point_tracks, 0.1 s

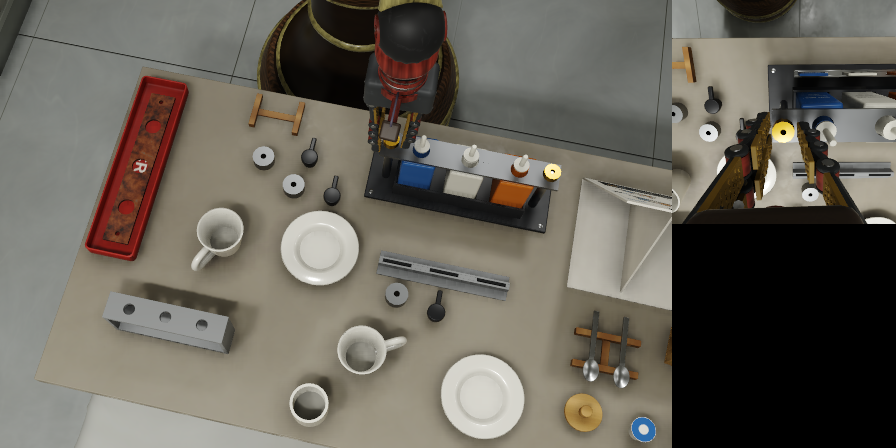R 84 -132 1185, -1 34 94, 98 17 -5, 29. Camera 1221, 0 -34 -94
0: (398.2, 94.0, 1.073)
1: (375.3, 131.4, 1.187)
2: (408.0, 136.8, 1.184)

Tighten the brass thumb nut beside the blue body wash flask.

0: (398.3, 93.9, 1.073)
1: (379.3, 131.9, 1.187)
2: (404.1, 136.0, 1.184)
